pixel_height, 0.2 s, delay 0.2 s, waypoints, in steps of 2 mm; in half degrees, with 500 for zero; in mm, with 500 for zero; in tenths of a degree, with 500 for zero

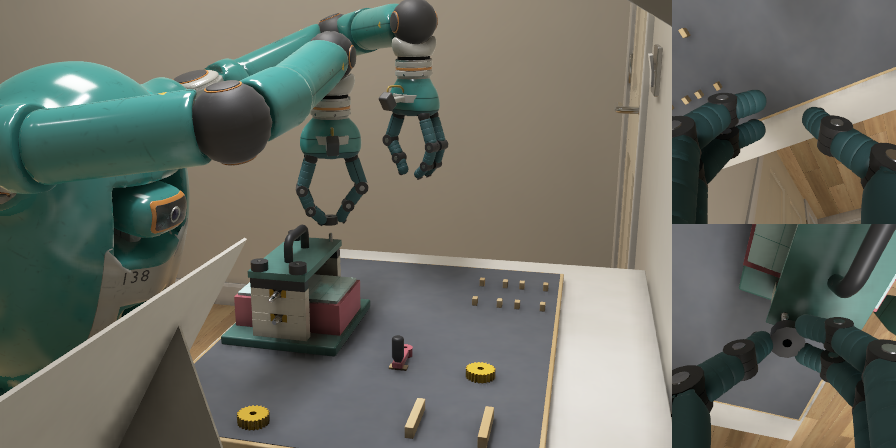R -15 319 1198, -2 100 0, -100 -2 -10, 14, tips 0 -16 145, 12 16 146, -12 15 147. L 122 276 1325, 0 100 0, -73 0 69, 25, tips 0 22 146, 12 -20 147, -12 -21 147. Base. Camera 1285, -1 27 96, 100 2 0

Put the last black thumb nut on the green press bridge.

R331223475501500498486t500513494i500492497m500488496 L412166504500500501499t500501500i500500501m500500500 B500500500
